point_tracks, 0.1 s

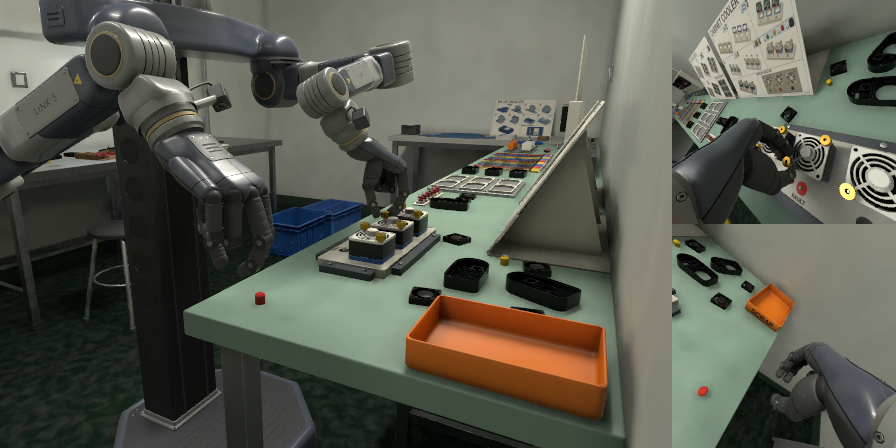R -110 38 510, -1 96 26, 88 13 -45, 24, tips 15 28 125, 24 66 126, 7 66 126, -10 40 66, -21 39 59. L 89 -26 862, 0 97 26, -94 9 -33, 17, tips 15 -31 124, 24 -62 125, 7 -63 126, -10 -40 66, -22 -39 59. Base. Camera 267, 0 -97 -26
0: (228.4, 146.6, 0.478)
1: (218.4, 254.2, 0.520)
2: (249.8, 260.9, 0.500)
3: (0.015, 0.028, 0.125)
4: (0.024, 0.066, 0.126)
5: (0.007, 0.066, 0.126)
6: (-0.010, 0.040, 0.066)
7: (-0.021, 0.039, 0.059)
10: (385.3, 143.4, 0.831)
11: (374.5, 209.8, 0.856)
12: (392.4, 208.3, 0.868)
13: (0.015, -0.031, 0.124)
14: (0.024, -0.062, 0.125)
15: (0.007, -0.063, 0.126)
16: (-0.010, -0.040, 0.066)
17: (-0.022, -0.039, 0.059)
base: (0.000, 0.000, 0.000)

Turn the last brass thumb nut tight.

0: (229.3, 145.8, 0.479)
1: (219.1, 253.3, 0.520)
2: (250.7, 259.9, 0.501)
3: (0.014, 0.027, 0.125)
10: (385.3, 143.3, 0.832)
11: (375.0, 209.7, 0.857)
12: (392.2, 208.2, 0.869)
13: (0.015, -0.034, 0.124)
14: (0.024, -0.060, 0.125)
15: (0.007, -0.060, 0.126)
16: (-0.010, -0.040, 0.065)
17: (-0.022, -0.039, 0.060)
